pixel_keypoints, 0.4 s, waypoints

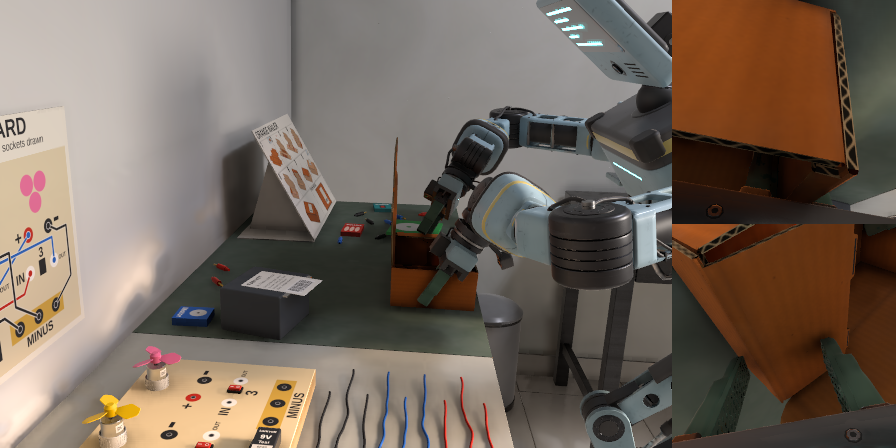R 184 20 1345, -55 80 -26, -8 -36 -93, 59. L 162 130 1153, -53 80 28, -11 26 -96, 9. Base. Camera 1232, 1 -96 -26

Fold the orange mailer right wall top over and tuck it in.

R619451469585519498585522499 L627528500588608505588603497 B500500500
